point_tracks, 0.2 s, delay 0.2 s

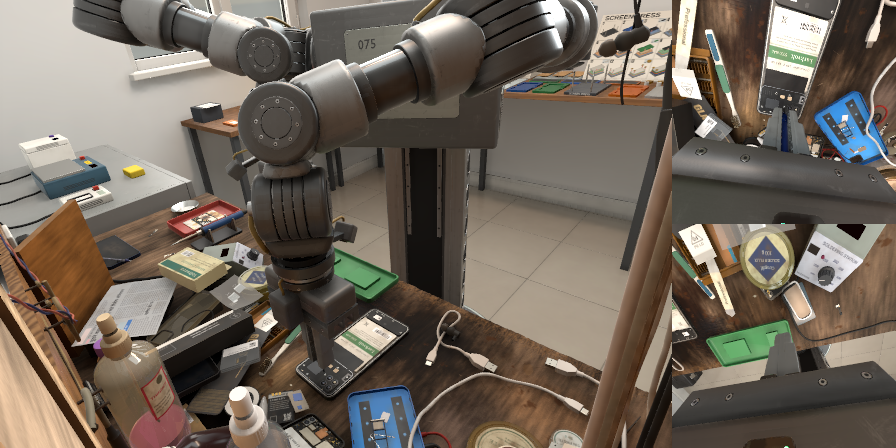R -69 5 721, 11 88 47, -68 -28 68, 0. L -19 163 507, 11 88 46, 68 27 -68, 8. Base. Camera 425, -11 -88 -47
0: (285.1, 162.2, 0.665)
1: (299.8, 227.1, 0.715)
2: (293.0, 224.0, 0.728)
10: (305.6, 274.2, 0.452)
11: (327.1, 357.8, 0.497)
12: (312.5, 346.8, 0.517)
base: (0.000, 0.000, 0.000)

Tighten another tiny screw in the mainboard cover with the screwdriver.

0: (285.1, 162.5, 0.666)
1: (299.8, 227.3, 0.715)
2: (293.0, 224.2, 0.728)
10: (306.3, 274.6, 0.451)
11: (326.2, 355.8, 0.501)
12: (314.3, 349.1, 0.513)
